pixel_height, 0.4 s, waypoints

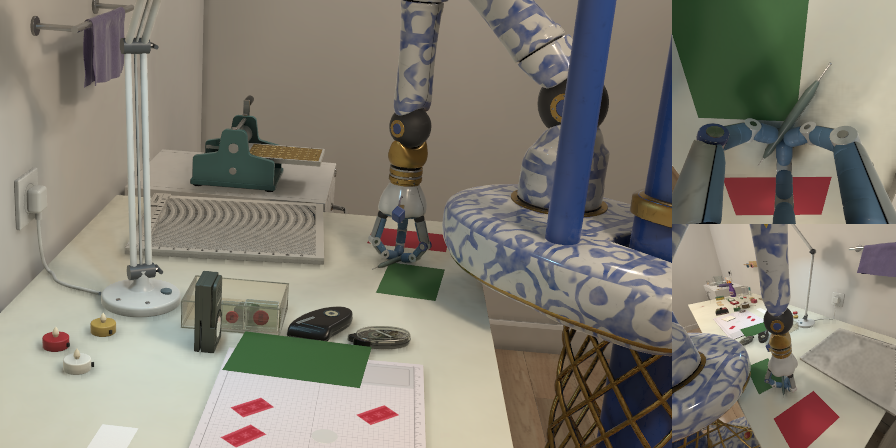R 155 630 1694, 0 100 0, -77 -1 63, 5, tips 0 -16 133, 7 5 133, -7 4 133. Camera 632, 2 32 95, 100 -6 0

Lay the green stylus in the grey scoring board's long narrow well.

R392245024500501500495t500504498i496497497m504497497
